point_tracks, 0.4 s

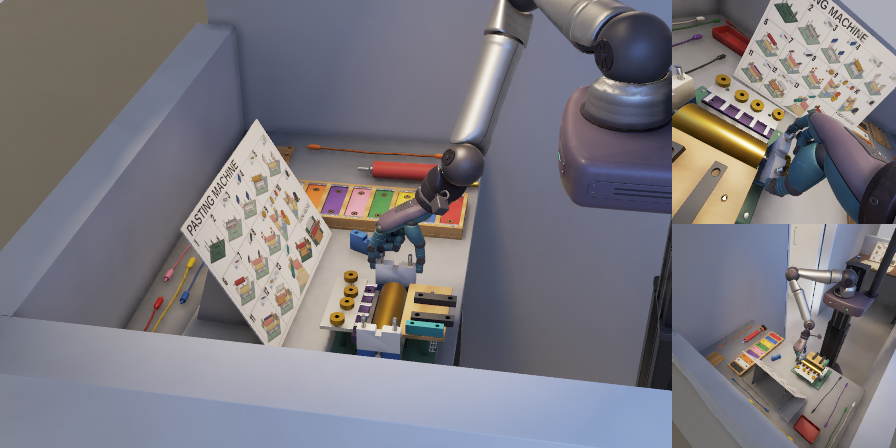R 112 76 1826, 0 90 44, -98 -9 18, 47, tips 15 3 124, 15 88 125, 6 43 70, -10 40 62, -21 39 56. Base. Camera 1156, -3 -84 -54
0: (396.1, 205.7, 1.774)
1: (412.3, 265.3, 1.820)
2: (376.7, 261.8, 1.833)
3: (0.015, 0.003, 0.124)
4: (0.015, 0.088, 0.125)
5: (0.006, 0.043, 0.070)
6: (-0.010, 0.040, 0.062)
7: (-0.021, 0.039, 0.056)
base: (0.000, 0.000, 0.000)

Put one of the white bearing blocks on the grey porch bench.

0: (396.0, 165.0, 1.729)
1: (408.5, 226.7, 1.777)
2: (380.0, 224.1, 1.787)
3: (0.016, 0.030, 0.122)
4: (0.017, 0.062, 0.122)
5: (0.006, 0.043, 0.065)
6: (-0.010, 0.041, 0.057)
7: (-0.021, 0.041, 0.052)
